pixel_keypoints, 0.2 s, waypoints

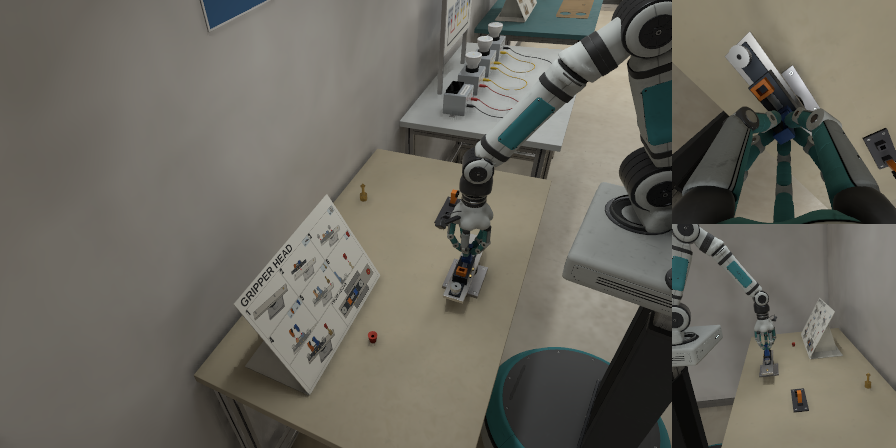R 353 61 1227, 9 78 61, 46 -58 67, 20, tips 0 -19 148, 15 -6 146, 10 14 147, -10 14 147, -16 -6 147. Base. Camera 1004, -9 -76 -64

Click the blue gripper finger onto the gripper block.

R634479500628540498633524502t500498500i502500500m501502501r499502500l498500500 B500500500
